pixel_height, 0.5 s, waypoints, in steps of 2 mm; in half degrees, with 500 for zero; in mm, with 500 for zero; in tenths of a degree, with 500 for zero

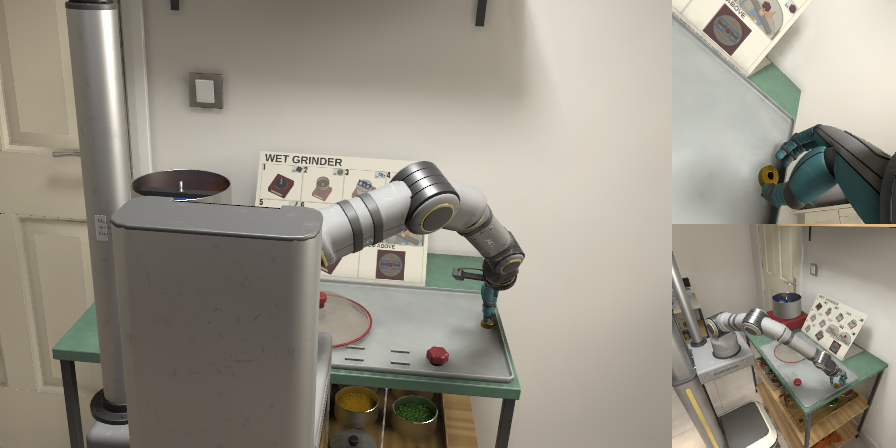R 348 673 1233, 0 100 0, 30 0 95, 32, tips 13 17 104, 20 62 105, 6 62 106. Base. Camera 1506, 2 37 93, 100 -4 0

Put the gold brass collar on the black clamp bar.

R486319409500500500501t500501500i500500500m500500500 B500500500
